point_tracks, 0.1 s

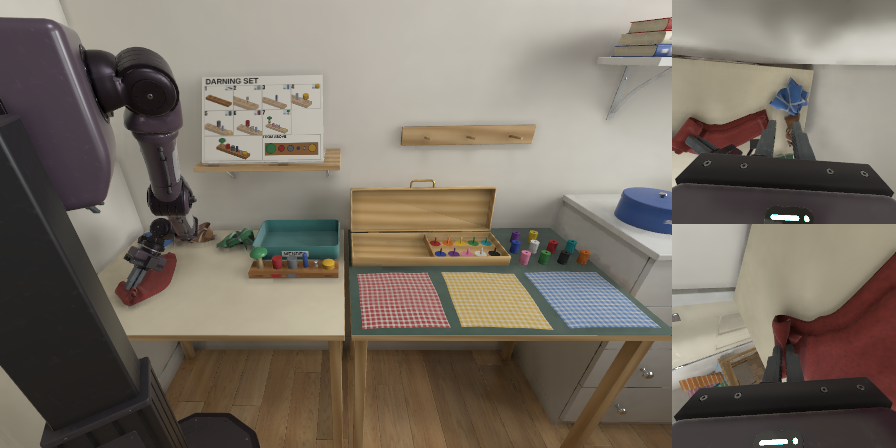R -670 203 1004, -40 89 -21, 39 38 84, 6. L -793 -59 1023, 3 52 85, 1 -85 52, 22. Base. Camera 1482, -2 -88 -48
0: (149.1, 251.7, 1.030)
1: (125.7, 284.3, 0.994)
2: (133.2, 285.9, 1.015)
10: (68.2, 182.4, 0.921)
11: (98.7, 200.1, 1.034)
12: (93.5, 210.5, 1.012)
base: (0.000, 0.000, 0.000)

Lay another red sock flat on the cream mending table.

0: (153.5, 254.5, 1.046)
1: (128.5, 285.9, 1.002)
2: (133.9, 287.6, 1.019)
10: (68.4, 182.4, 0.921)
11: (98.9, 200.1, 1.034)
12: (93.6, 210.5, 1.012)
